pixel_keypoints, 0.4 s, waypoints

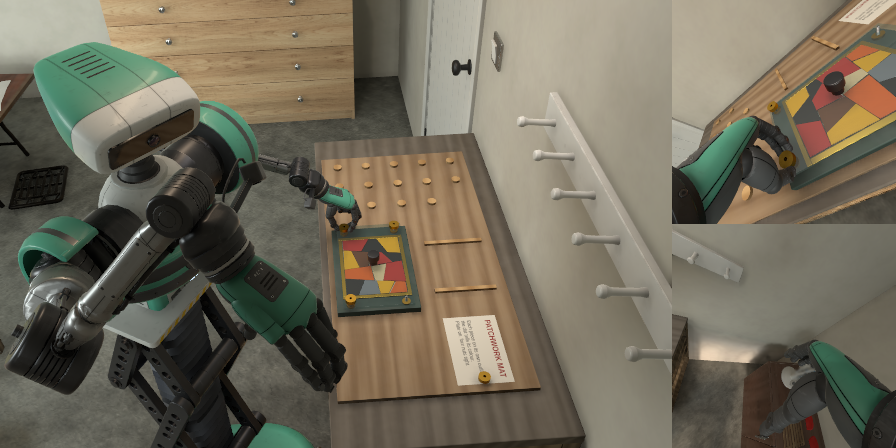R -50 144 791, 3 75 66, 89 28 -36, 96, tips 15 -12 123, 21 106 124, 4 106 125, -13 107 122, -28 104 102. L 21 7 1897, 6 74 67, -99 11 -3, 20, tips 15 -29 124, 24 -64 126, 6 -64 125, -10 -41 61, -21 -40 55. Base. Camera 1319, -4 -75 -66

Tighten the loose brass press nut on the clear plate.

R446576499413660500500710499 L504451501503500503511503497t502489497i499508498m500506498r500499496l500500497 B500500500
